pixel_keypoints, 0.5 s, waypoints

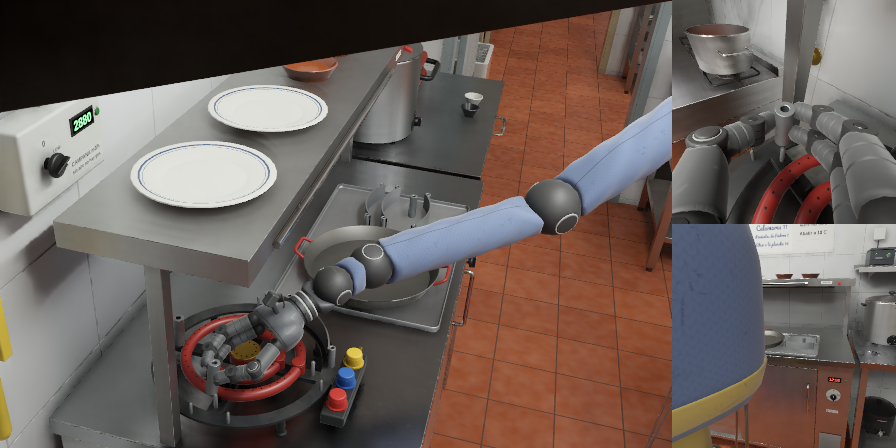R -212 262 1350, -78 54 -30, -57 -44 69, 15, tips 0 -20 176, 15 18 178, -15 17 178. Base. Camera 1070, 5 -86 -51

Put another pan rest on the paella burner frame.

R433656499386726510381716503t500510497i500493497m500494498 B500500500
